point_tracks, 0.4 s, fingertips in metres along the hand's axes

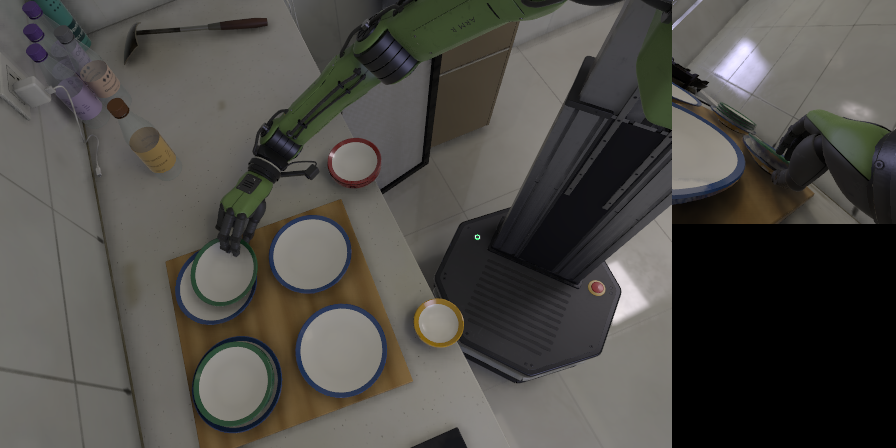R -187 40 898, -26 88 39, -41 27 -87, 23, tips 15 28 125, 24 65 125, 6 65 126, -10 40 66. Base. Camera 1254, -11 -41 -90
0: (249.8, 187.2, 0.851)
1: (244.2, 240.6, 0.917)
2: (231.2, 247.4, 0.880)
3 thumb: (0.015, 0.028, 0.125)
4 index: (0.024, 0.065, 0.125)
5 middle: (0.006, 0.065, 0.126)
6 ring: (-0.010, 0.040, 0.066)
base: (0.000, 0.000, 0.000)

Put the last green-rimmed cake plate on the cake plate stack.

0: (249.6, 187.1, 0.851)
1: (242.3, 241.5, 0.911)
2: (233.1, 246.3, 0.885)
3 thumb: (0.015, 0.035, 0.125)
4 index: (0.024, 0.059, 0.125)
5 middle: (0.006, 0.057, 0.126)
